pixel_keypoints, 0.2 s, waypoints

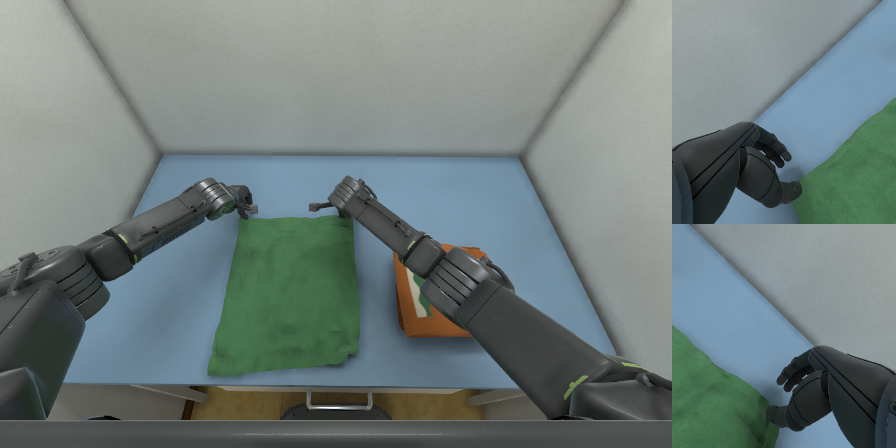R 15 -41 828, 0 55 83, 0 -83 55, 26, tips 12 20 105, 18 59 105, 4 59 106, -10 60 103, -24 61 92. L -246 -37 822, 1 54 84, 0 84 -54, 26, tips 12 -20 104, 18 -59 106, 4 -59 106, -10 -60 102, -23 -61 91. Base. Head 0 54. Camera 1498, 0 -58 -82

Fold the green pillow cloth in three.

R505434501t500500500i500500500l500500500 L398437502409488505412471499t500500500l500500500 B500500500
